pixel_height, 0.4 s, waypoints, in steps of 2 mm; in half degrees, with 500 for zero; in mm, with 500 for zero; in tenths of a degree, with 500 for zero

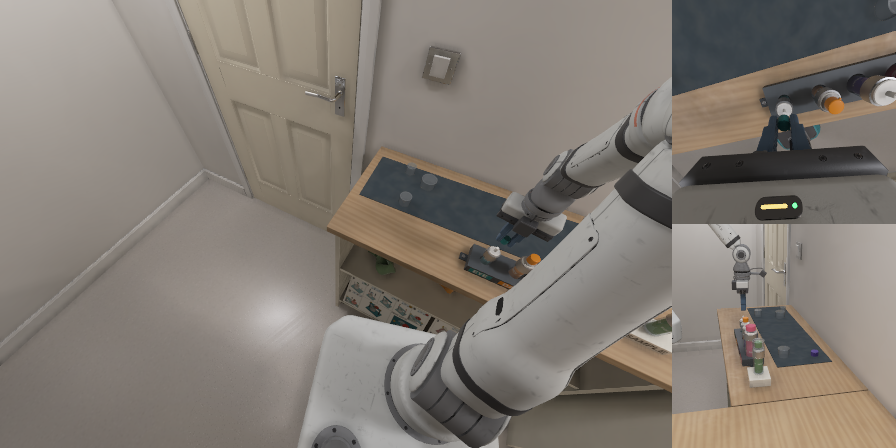R 420 567 343, 0 100 1, 79 1 -61, 17. Base. Camera 1568, 0 83 56, 100 0 0

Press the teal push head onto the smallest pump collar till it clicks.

R503240496500500500492 B500500500
